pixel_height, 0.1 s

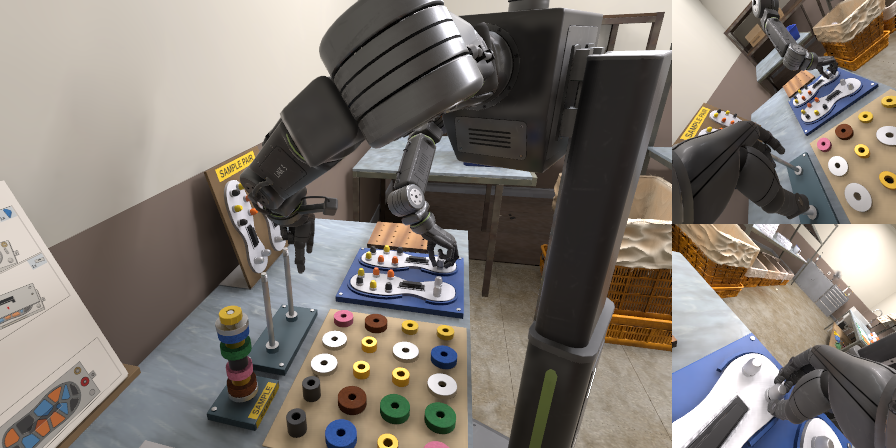R 258 529 939, -1 100 0, 99 1 -13, 17, tips 13 25 105, 20 55 105, 6 54 105, -8 34 55, -18 32 50. L -65 335 630, 0 100 0, -14 0 -99, 38, tips 13 -5 104, 12 -73 105, 5 -36 63, -9 -33 55, -18 -33 50. Base. Camera 572, -1 40 92, 100 3 0

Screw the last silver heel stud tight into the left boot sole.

R439261044501487500495t500500499i500495500m500494500r500500499l500500499 L305255237500500500499t500501500i500499500m500500500r500500500l500500500 B500500500
